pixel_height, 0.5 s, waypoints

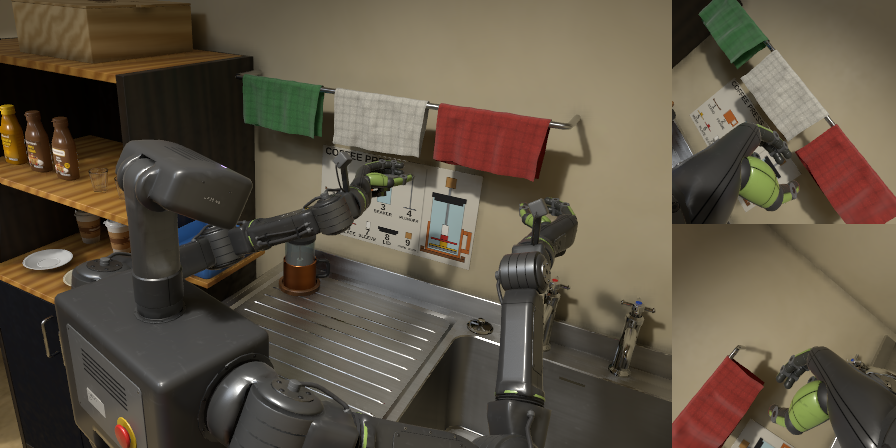R 393 385 1003, -12 -7 99, 99 -6 12, 30, tips 15 24 124, 24 70 125, 6 69 125, -10 40 66, -21 39 60. L 159 385 1172, 94 -7 34, 34 6 -94, 30, tips 15 -24 124, 24 -69 125, 6 -69 125, -10 -40 66, -21 -39 60. Base. Camera 832, 2 40 92, 100 -4 0

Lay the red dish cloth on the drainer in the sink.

R536206446500500500501t500500500i500500499m500500500r500500500l500500500 L415177446500506500500t500499500i500500500m500500500r500500500l500499500 B503501529
